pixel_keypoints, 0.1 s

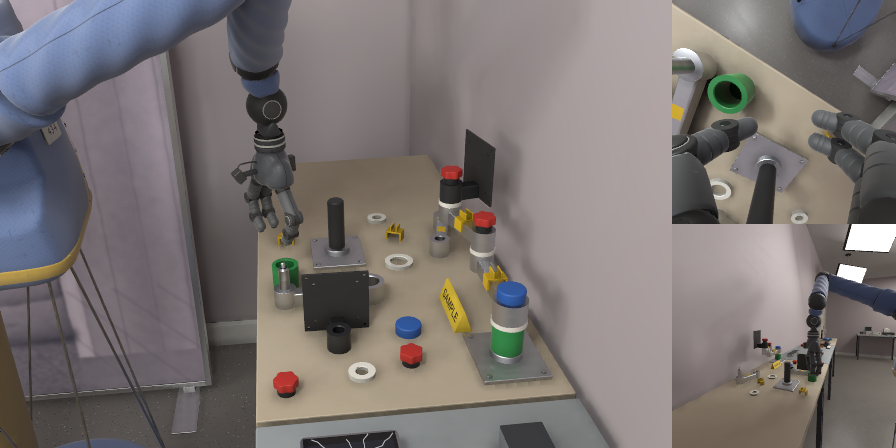R -119 15 1412, 3 89 44, -55 -35 76, 60, tips 0 -42 168, 15 40 169, -15 40 169. Base. Camera 712, -3 -90 -44

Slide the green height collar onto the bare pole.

R436418493451511492430489495t500500501i500500500m500500500 B500500500
